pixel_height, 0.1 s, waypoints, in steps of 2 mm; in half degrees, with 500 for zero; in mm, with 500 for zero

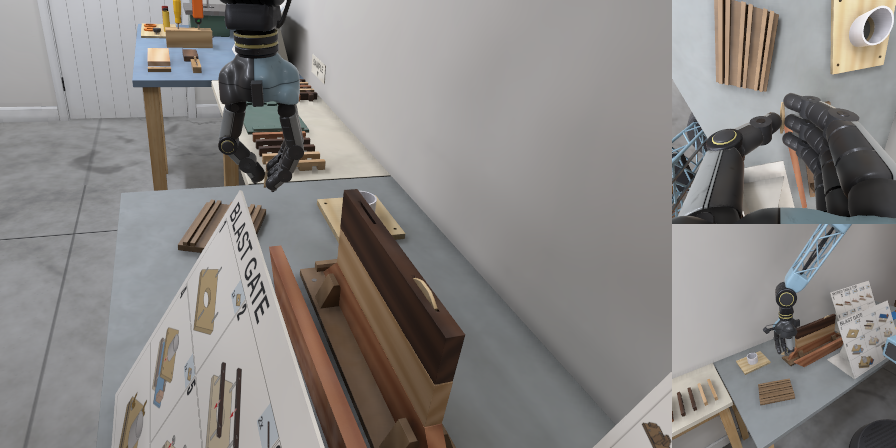R -82 335 736, 8 100 2, 99 -8 8, 2, tips 0 -15 175, 30 8 178, 0 11 178, -30 9 178. Camera 1305, 4 50 86, 100 -8 0

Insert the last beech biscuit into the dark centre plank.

R286166497499494500498t500500500i500500500m500499500r500500501
